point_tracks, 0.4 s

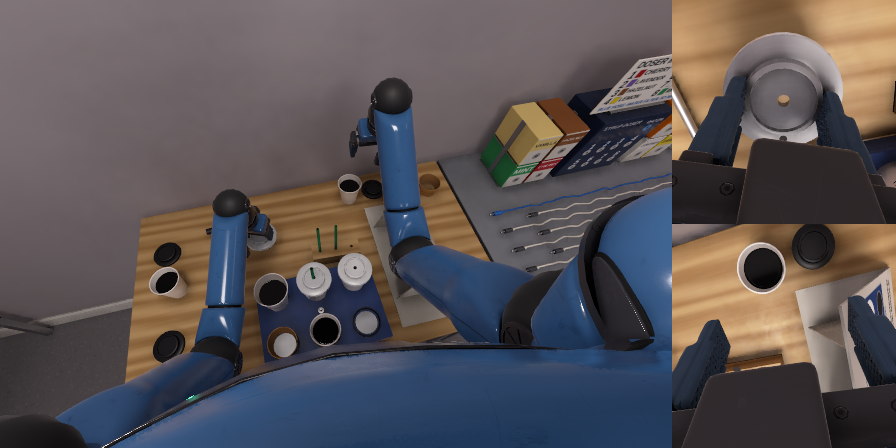R 96 -202 786, -5 18 98, 99 -13 8, 94. L -227 29 862, 2 31 95, 99 12 -6, 56. Base. Head -14 60. Camera 884, 0 -50 -87
0: (379.5, 125.1, 0.668)
1: (349.7, 150.1, 0.781)
2: (391.0, 145.6, 0.790)
10: (245.5, 219.8, 0.748)
11: (270.9, 234.3, 0.860)
12: (245.7, 231.2, 0.864)
base: (0.000, 0.000, 0.000)
head: (-0.248, 1.050)

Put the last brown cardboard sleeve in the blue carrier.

0: (400.6, 118.6, 0.734)
1: (371.2, 144.2, 0.848)
2: (409.6, 141.2, 0.853)
10: (229.7, 241.2, 0.668)
11: (259.5, 254.1, 0.779)
12: (233.5, 250.9, 0.784)
